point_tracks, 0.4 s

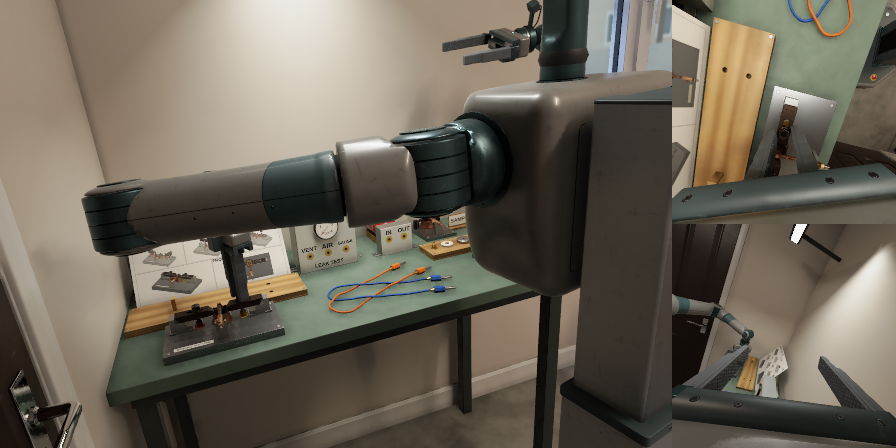R 316 -447 1167, -98 21 -8, -18 -55 81, 128. L -227 163 1053, 10 94 32, 65 18 -74, 27. Base. Camera 546, -10 -94 -32
0: (499.5, 43.5, 1.176)
1: (468.0, 58.8, 1.107)
2: (445.1, 45.2, 1.227)
10: (229.2, 244.9, 1.015)
11: (243.3, 295.1, 1.036)
12: (233.6, 289.4, 1.070)
base: (0.000, 0.000, 0.000)

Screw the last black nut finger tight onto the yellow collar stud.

10: (229.0, 245.0, 1.014)
11: (248.3, 290.6, 1.055)
12: (228.3, 293.9, 1.050)
